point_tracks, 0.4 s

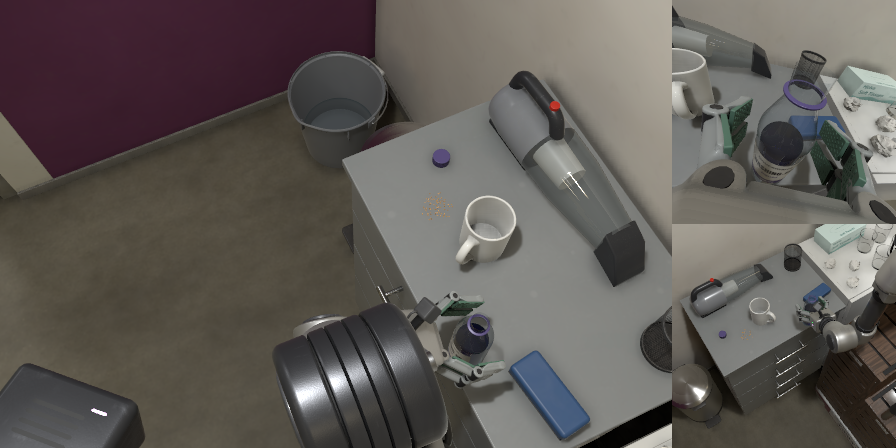R 206 164 1025, 88 1 47, 22 87 -43, 86. Camera 1097, -4 -44 -90
0: (408.2, 342.2, 0.969)
1: (466.7, 302.7, 1.048)
2: (489.0, 371.9, 1.002)

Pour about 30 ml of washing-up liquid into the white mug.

0: (409.1, 342.0, 0.970)
1: (470.8, 313.1, 1.042)
2: (486.1, 360.0, 1.011)
